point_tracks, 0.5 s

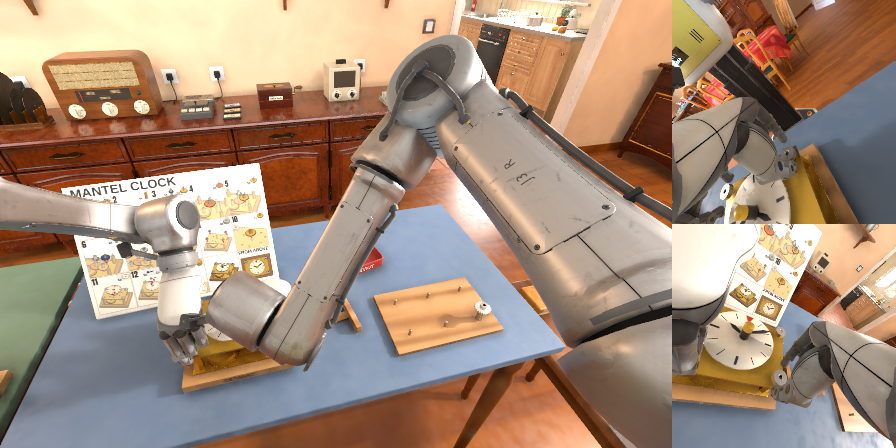R -124 195 623, -1 78 63, 7 -63 78, 19, tips 14 26 134, 17 76 135, 7 47 80, -11 44 71. L -264 220 591, 2 81 59, -27 -56 78, 19, tips 15 -26 134, 17 -76 135, 7 -47 80, -11 -43 71. Base. Camera 636, 0 -79 -61
0: (261.7, 284.1, 0.548)
1: (267.5, 335.0, 0.608)
2: (272.2, 317.0, 0.639)
3: (0.014, 0.026, 0.134)
4: (0.017, 0.076, 0.135)
5: (0.007, 0.047, 0.080)
6: (-0.011, 0.044, 0.071)
10: (167.0, 300.6, 0.520)
11: (189.4, 336.2, 0.606)
12: (187.7, 354.5, 0.576)
13: (0.015, -0.026, 0.134)
14: (0.017, -0.076, 0.135)
15: (0.007, -0.047, 0.080)
16: (-0.011, -0.043, 0.071)
base: (0.000, 0.000, 0.000)

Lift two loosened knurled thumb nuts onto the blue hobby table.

0: (260.0, 286.0, 0.546)
1: (265.9, 336.0, 0.608)
2: (273.0, 318.2, 0.637)
3: (0.015, 0.027, 0.134)
4: (0.016, 0.075, 0.135)
10: (168.8, 300.8, 0.521)
11: (190.9, 336.5, 0.606)
12: (186.3, 355.3, 0.575)
13: (0.014, -0.027, 0.134)
14: (0.016, -0.075, 0.135)
16: (-0.011, -0.044, 0.071)
